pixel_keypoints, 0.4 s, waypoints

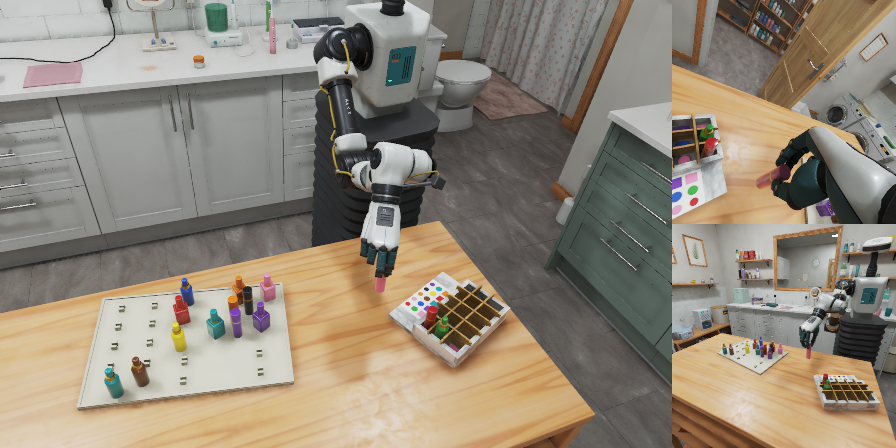R 102 90 1049, -6 79 61, -11 60 -79, 16, tips 15 31 124, 21 62 125, 5 62 125, -10 40 66, -22 39 59. Base. Camera 923, 6 -76 -64

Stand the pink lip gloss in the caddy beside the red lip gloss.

R626502501613563496618573507t501505499i499496499m500500500r500500499l500500500 B500500500
